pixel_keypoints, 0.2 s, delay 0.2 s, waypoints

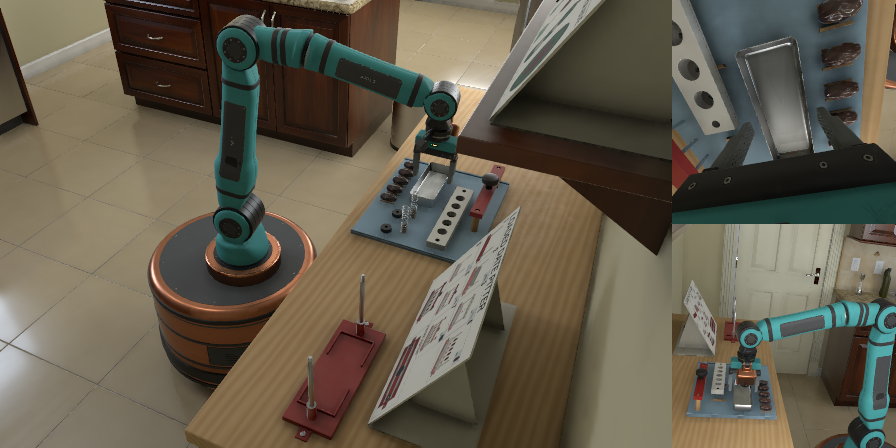R 270 -137 1656, -1 80 61, -90 -27 34, 88. Base. Camera 948, 1 -80 -61

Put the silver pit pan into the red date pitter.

R599381509613443509576429509
